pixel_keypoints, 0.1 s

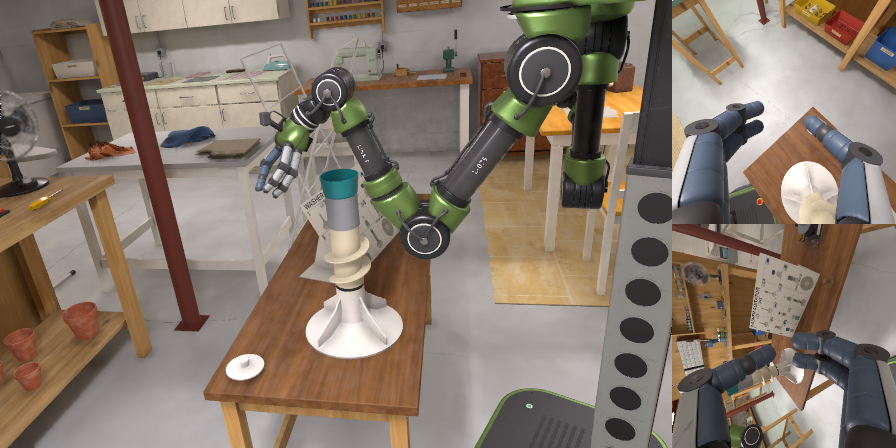R 509 -311 1592, -74 49 45, 67 63 41, 16, tips 0 -17 130, 12 16 131, -12 16 131. L -140 -77 1049, -45 89 -8, -51 -18 84, 44, tips 0 31 145, 12 -30 146, -12 -30 146. Base. Camera 852, -10 -91 -41

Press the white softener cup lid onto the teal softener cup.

R699313500659341499667356502t500500500i500500500m500500500 L457365501423439503438445498t500500500i500500500m500500501 B478545466
